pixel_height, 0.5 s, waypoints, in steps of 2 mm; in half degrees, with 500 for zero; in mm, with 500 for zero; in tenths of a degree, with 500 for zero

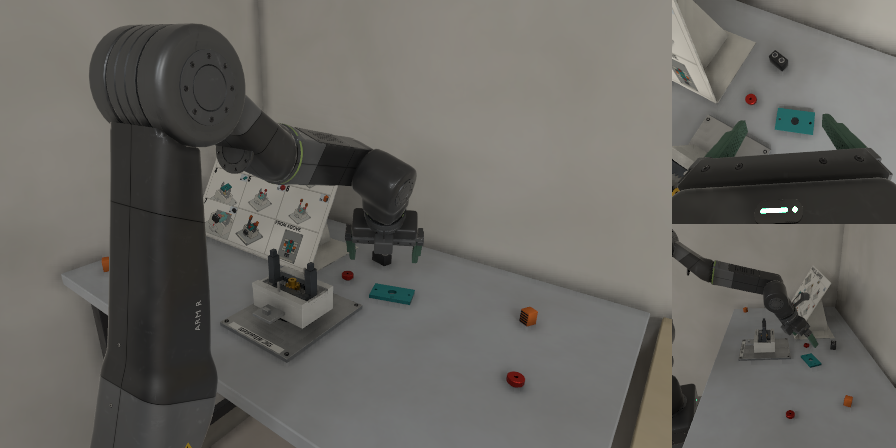R 92 382 803, 7 82 57, 99 0 -12, 108. Base. Camera 1284, 0 37 93, 100 0 0

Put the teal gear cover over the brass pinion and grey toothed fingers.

R392273425501524499500
